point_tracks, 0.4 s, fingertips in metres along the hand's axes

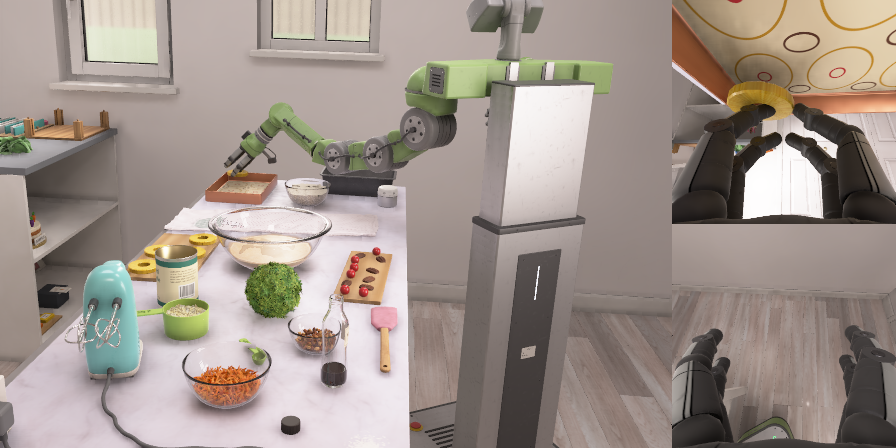R 601 -364 2428, -2 46 89, 100 3 1, 126, tips 18 -74 147, 18 74 147, -18 74 147, -18 -74 147. L -349 -188 2353, -68 63 36, -23 28 -93, 17, tips 18 16 147, 18 -17 147, -18 -10 145, -18 10 145. Base. Camera 1519, 3 -95 -30
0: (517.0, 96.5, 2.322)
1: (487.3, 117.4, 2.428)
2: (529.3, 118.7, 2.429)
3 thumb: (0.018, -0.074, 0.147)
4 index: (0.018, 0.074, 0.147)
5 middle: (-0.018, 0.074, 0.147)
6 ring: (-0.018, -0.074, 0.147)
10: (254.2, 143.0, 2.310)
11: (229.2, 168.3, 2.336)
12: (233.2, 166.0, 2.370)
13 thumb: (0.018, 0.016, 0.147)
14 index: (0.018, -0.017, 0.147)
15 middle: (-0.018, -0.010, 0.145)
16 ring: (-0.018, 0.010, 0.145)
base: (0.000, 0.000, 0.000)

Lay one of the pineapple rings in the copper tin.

0: (517.0, 96.5, 2.322)
1: (487.3, 117.4, 2.428)
2: (529.4, 118.7, 2.429)
10: (253.8, 152.0, 2.319)
11: (229.7, 176.6, 2.352)
12: (232.1, 175.1, 2.373)
13 thumb: (0.018, 0.013, 0.146)
14 index: (0.018, -0.010, 0.145)
